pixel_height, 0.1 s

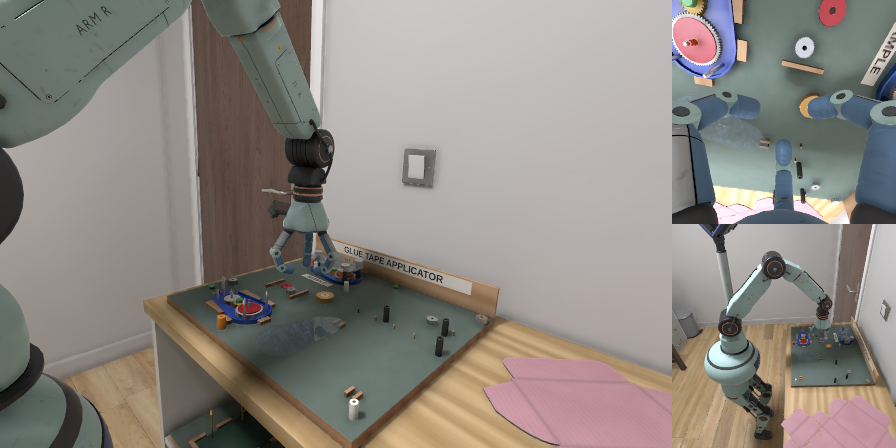R -54 266 701, -2 100 -1, 88 2 48, 48, tips 0 -32 133, 28 16 133, -28 16 133. Base. Camera 357, 1 23 97, 100 -4 0

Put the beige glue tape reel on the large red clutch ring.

R320275075500500499500t500500500i500500500m500500500 B500500500
